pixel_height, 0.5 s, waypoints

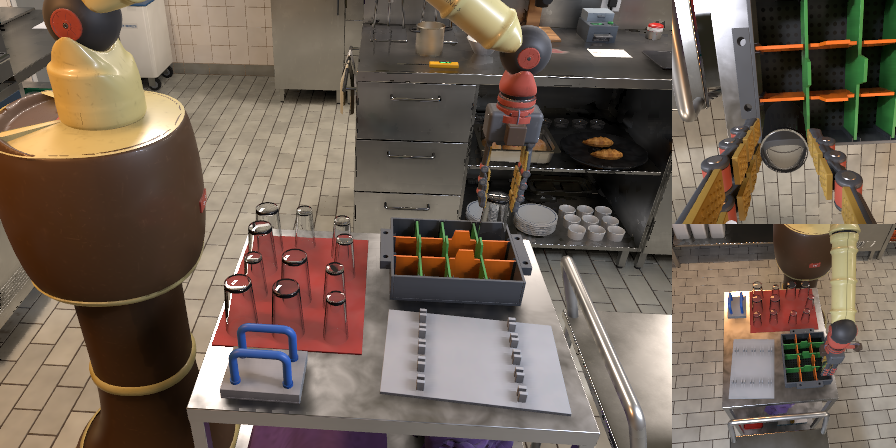R 313 561 969, 0 100 0, -100 0 8, 45. Base. Camera 699, 0 54 84, 100 0 0

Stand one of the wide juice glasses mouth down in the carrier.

R496208111500500500490
